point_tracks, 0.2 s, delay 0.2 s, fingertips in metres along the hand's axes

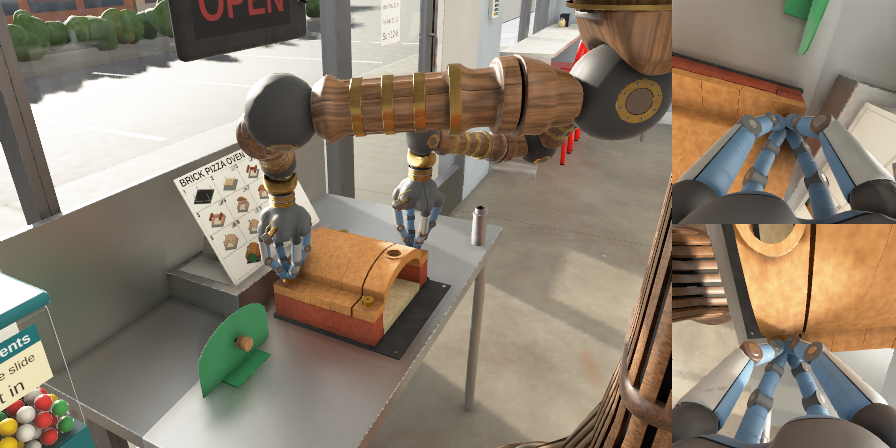R 211 46 1397, 1 90 43, -19 -42 89, 4, tips 0 -12 181, 11 -1 181, 5 12 181, -5 2 181. L -114 113 1290, 5 89 45, -86 26 -43, 5, tips 0 15 180, 11 2 179, -2 -10 179, -17 0 179. Base. Camera 787, -4 -90 -43
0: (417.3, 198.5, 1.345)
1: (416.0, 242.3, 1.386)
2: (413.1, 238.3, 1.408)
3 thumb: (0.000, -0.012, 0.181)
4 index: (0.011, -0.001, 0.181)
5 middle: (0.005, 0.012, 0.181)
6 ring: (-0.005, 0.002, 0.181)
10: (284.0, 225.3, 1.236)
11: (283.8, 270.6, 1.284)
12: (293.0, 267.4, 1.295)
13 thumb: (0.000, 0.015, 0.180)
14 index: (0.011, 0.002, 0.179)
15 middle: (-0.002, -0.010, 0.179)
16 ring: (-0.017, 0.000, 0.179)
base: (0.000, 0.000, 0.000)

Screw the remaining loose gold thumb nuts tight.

0: (416.8, 205.8, 1.355)
1: (416.3, 248.9, 1.397)
2: (413.9, 245.4, 1.415)
3 thumb: (0.000, 0.006, 0.171)
4 index: (-0.013, 0.000, 0.167)
5 middle: (0.000, -0.010, 0.167)
6 ring: (0.015, 0.000, 0.169)
10: (284.1, 236.1, 1.247)
11: (284.5, 280.0, 1.297)
12: (292.0, 277.8, 1.305)
13 thumb: (0.000, 0.000, 0.172)
14 index: (-0.007, 0.000, 0.168)
15 middle: (0.000, 0.008, 0.168)
16 ring: (0.003, 0.000, 0.168)
